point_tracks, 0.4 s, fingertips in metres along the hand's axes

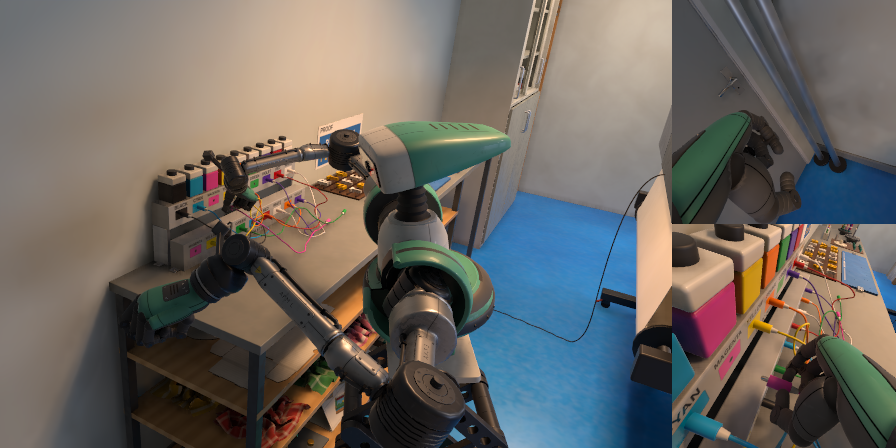R -317 -39 1612, -43 73 53, 49 -30 82, 1, tips 18 35 106, 18 58 107, 7 45 62, -10 44 55, -22 42 50. L -296 187 865, -33 81 48, 89 10 44, 13, tips 17 -27 106, 17 -67 108, 6 -43 74, -10 -40 66, -22 -39 60. Base. Camera 756, 9 -92 -39
0: (243.3, 179.3, 1.549)
1: (227.4, 211.2, 1.603)
2: (232.0, 209.2, 1.621)
3 thumb: (0.018, 0.035, 0.106)
4 index: (0.018, 0.058, 0.107)
5 middle: (0.007, 0.045, 0.062)
6 ring: (-0.010, 0.044, 0.055)
7 little: (-0.022, 0.042, 0.050)
10: (165.0, 282.0, 0.807)
11: (162.7, 338.5, 0.872)
12: (141.7, 338.5, 0.857)
13 thumb: (0.017, -0.027, 0.106)
14 index: (0.017, -0.067, 0.108)
15 middle: (0.006, -0.043, 0.074)
16 ring: (-0.010, -0.040, 0.066)
17 little: (-0.022, -0.039, 0.060)
base: (0.000, 0.000, 0.000)

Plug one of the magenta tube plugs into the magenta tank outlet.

0: (236.9, 175.2, 1.564)
1: (223.9, 208.5, 1.617)
2: (228.3, 206.7, 1.634)
3 thumb: (0.020, 0.047, 0.100)
4 index: (0.021, 0.046, 0.100)
5 middle: (0.007, 0.046, 0.061)
7 little: (-0.021, 0.042, 0.051)
10: (165.1, 282.1, 0.807)
11: (162.7, 338.5, 0.872)
12: (141.7, 338.5, 0.857)
13 thumb: (0.017, -0.027, 0.107)
17 little: (-0.021, -0.039, 0.060)
